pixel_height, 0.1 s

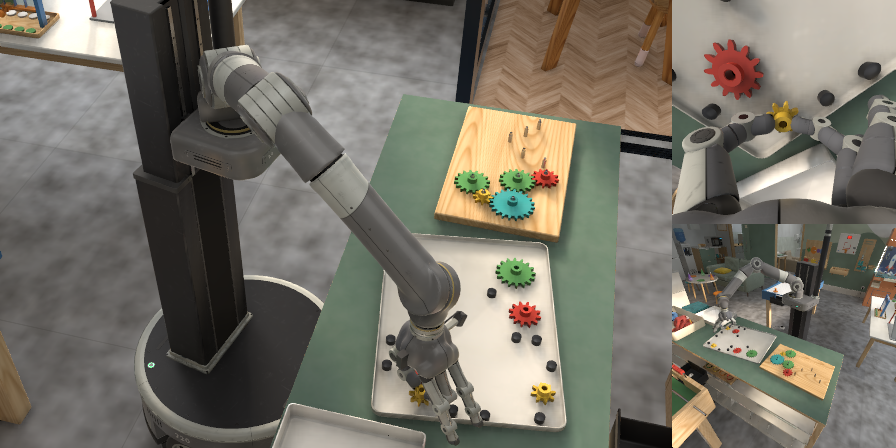R 162 1320 974, 2 100 -3, 63 -4 -78, 18, tips 0 -23 157, 30 113 167, 0 18 160, -30 112 167. Base. Camera 1350, 0 67 74, 100 0 0

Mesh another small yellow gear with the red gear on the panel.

R424379061500499500485t500505499i500492505m500494498r500492505 B500500500
